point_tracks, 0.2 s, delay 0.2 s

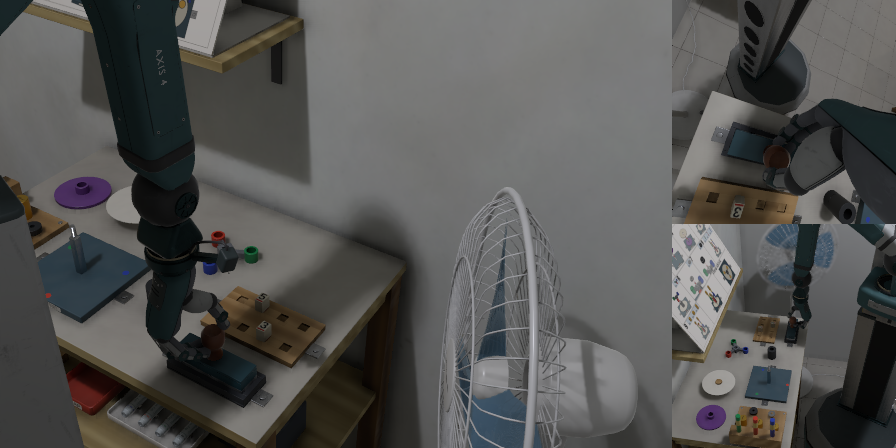R -169 150 981, 45 45 77, -67 74 -4, 27, tips 15 26 124, 24 68 125, 6 67 124. Camera 785, 4 -81 -59
0: (151.7, 301.3, 0.888)
1: (221.0, 321.1, 0.982)
2: (197.4, 347.3, 0.980)
3: (0.015, 0.026, 0.124)
4: (0.024, 0.068, 0.125)
5: (0.006, 0.067, 0.124)

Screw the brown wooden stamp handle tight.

0: (149.5, 273.1, 0.933)
1: (218.1, 329.1, 0.978)
2: (200.7, 337.1, 0.991)
3: (0.017, 0.044, 0.118)
4: (0.023, 0.058, 0.122)
5: (0.006, 0.059, 0.122)
